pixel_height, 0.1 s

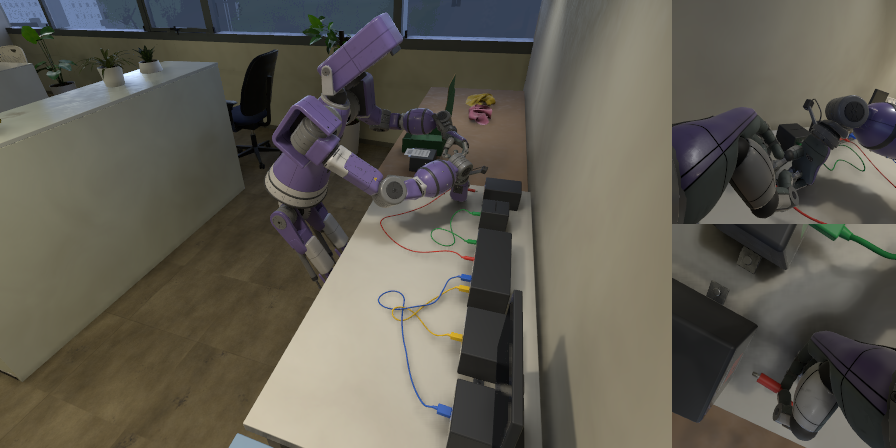R 478 779 1334, 43 36 83, -18 93 -31, 0, tips 17 37 106, 19 52 108, 6 45 63, -10 43 57. L 429 676 1397, -39 60 -70, -77 21 61, 9, tips 18 -30 106, 18 -64 108, 6 -44 74, -10 -40 66. Base. Camera 817, -3 57 82, 100 6 0

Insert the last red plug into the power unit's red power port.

R467189035502502500501t503520487i505482485m500500501r500499500 L452159142500500500501t500501500i500500500m500500500r500500500 B500500500
